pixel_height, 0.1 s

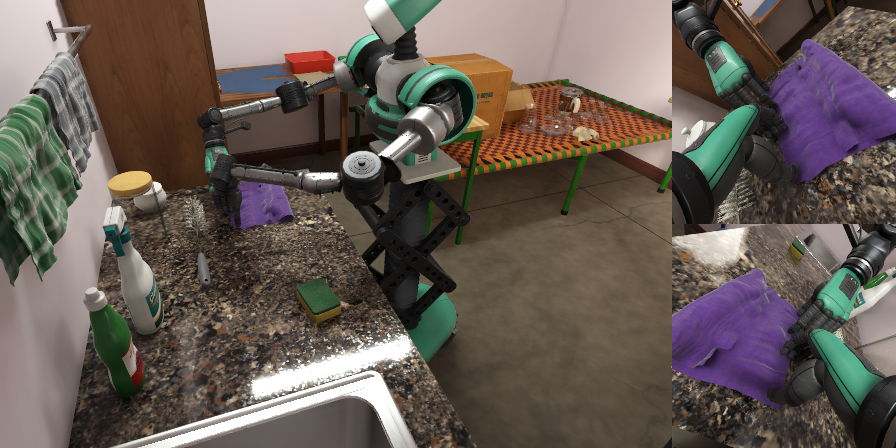R -331 664 1132, -1 100 -1, 34 -1 -94, 58, tips 15 10 125, 21 83 126, 4 83 125, -13 83 122, -28 85 109. L -288 667 1008, 0 100 1, 32 1 -95, 58, tips 15 -10 124, 21 -83 125, 4 -84 125, -12 -84 122, -27 -86 109. Base. Camera 826, -1 57 82, 100 1 0

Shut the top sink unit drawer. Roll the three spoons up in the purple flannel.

R228191161500500500499t500500500i500500500m500500500r500500500l500500500 L235214158500500500499t500500500i501499501m499500501r500500499l500500500
